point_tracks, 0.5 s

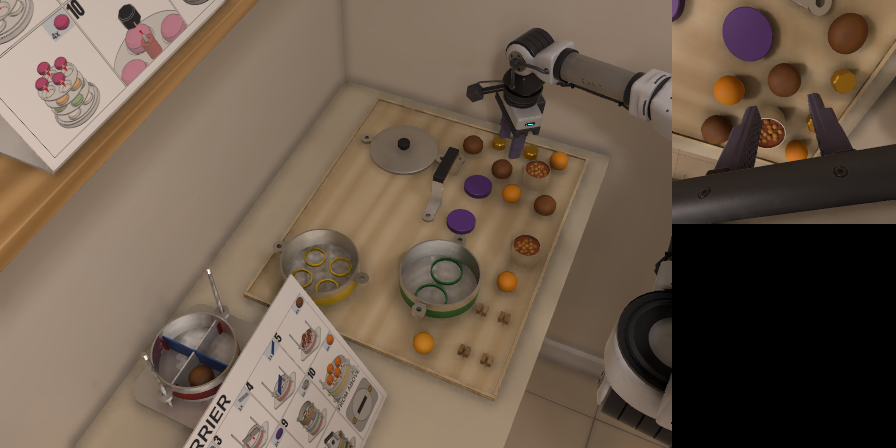R 339 -159 1386, 4 59 80, -19 -78 59, 45. Base. Camera 1954, -5 -63 -78
0: (519.5, 96.2, 1.290)
1: (514.6, 153.7, 1.367)
2: (503.5, 129.9, 1.405)
base: (0.000, 0.000, 0.000)

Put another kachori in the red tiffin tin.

0: (518.8, 104.2, 1.307)
1: (513.9, 160.4, 1.385)
2: (503.3, 136.6, 1.423)
